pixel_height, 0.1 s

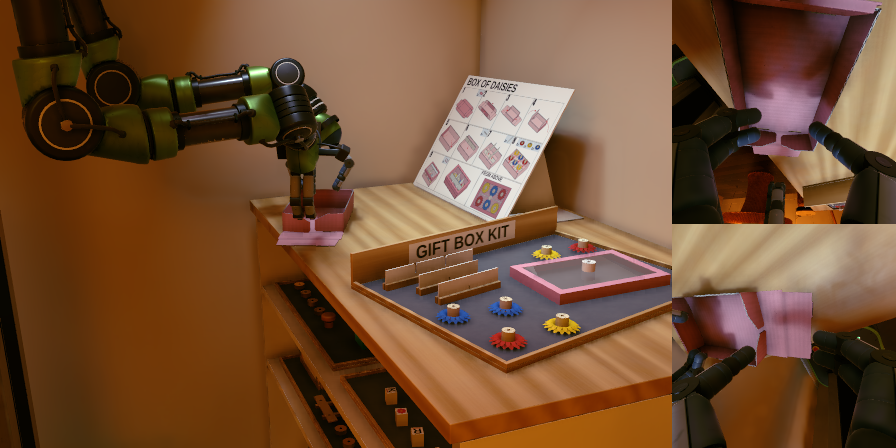R -61 334 1284, 4 94 34, -11 34 -93, 60, tips 0 -39 138, 12 37 138, -12 38 138. L -44 340 1442, -3 97 -24, 99 0 -12, 49, tips 0 35 138, 12 -31 136, -12 -32 136. Base. Camera 413, -1 28 96, 100 3 0

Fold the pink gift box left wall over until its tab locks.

R308203079500500500500t500500500i500500500m500500500 L319186073500500500523t500512503i500486502m500487502 B500500500
